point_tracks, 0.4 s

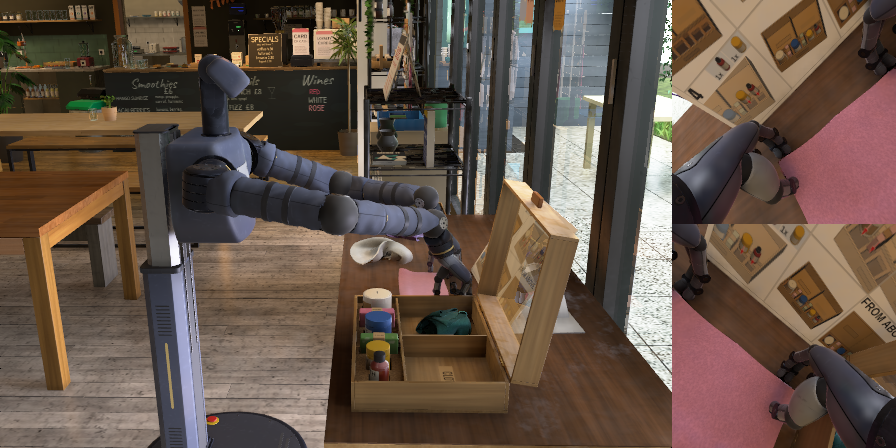R 293 200 1763, -27 92 28, 96 24 11, 36, tips 15 21 124, 24 73 125, 6 72 125, -10 40 66, -21 39 59. L 305 138 1965, -27 91 32, -95 -30 5, 35, tips 15 -22 125, 24 -72 125, 6 -72 125, -10 -40 66, -22 -39 60. Base. Camera 743, -2 -95 -30
0: (460.4, 257.3, 1.729)
1: (436.0, 296.2, 1.759)
2: (456.0, 301.1, 1.766)
3: (0.015, 0.021, 0.124)
4: (0.024, 0.073, 0.125)
5: (0.006, 0.072, 0.125)
6: (-0.010, 0.040, 0.066)
7: (-0.021, 0.039, 0.059)
10: (451.7, 233.2, 1.926)
11: (429.6, 267.2, 1.966)
12: (447.6, 272.8, 1.964)
13: (0.015, -0.022, 0.125)
14: (0.024, -0.072, 0.125)
15: (0.006, -0.072, 0.125)
16: (-0.010, -0.040, 0.066)
17: (-0.022, -0.039, 0.060)
base: (0.000, 0.000, 0.000)

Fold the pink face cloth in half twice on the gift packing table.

0: (458.6, 257.3, 1.729)
1: (433.0, 295.6, 1.759)
2: (452.8, 301.0, 1.765)
6: (-0.010, 0.040, 0.065)
10: (450.2, 232.9, 1.927)
11: (427.0, 266.3, 1.967)
12: (444.8, 272.4, 1.965)
15: (0.006, -0.073, 0.125)
17: (-0.021, -0.039, 0.060)
